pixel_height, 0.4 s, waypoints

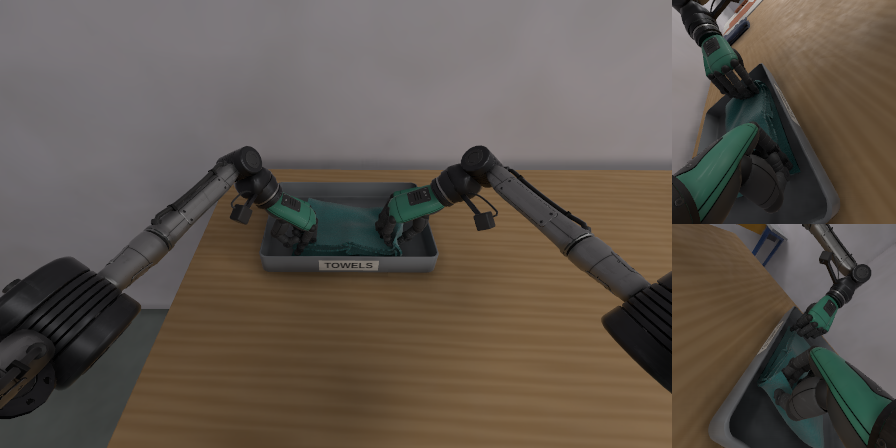R 129 477 479, -10 98 14, -99 -10 -4, 5, tips 17 41 122, 21 61 125, 4 62 125, -13 58 122, -28 58 109. L -83 500 471, -10 100 0, -99 -10 -4, 0, tips 21 -44 80, 17 -48 125, 6 -43 74, -10 -40 66, -22 -39 59. Base. Head 0 36. Camera 520, 0 67 74, 100 0 0

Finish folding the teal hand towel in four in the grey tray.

R398239042500499500495t500513495i499488496m500495498r500499500l500500500 L296250018500500500500t500500500i499498501m500500500r500500500l500500501 B500500500
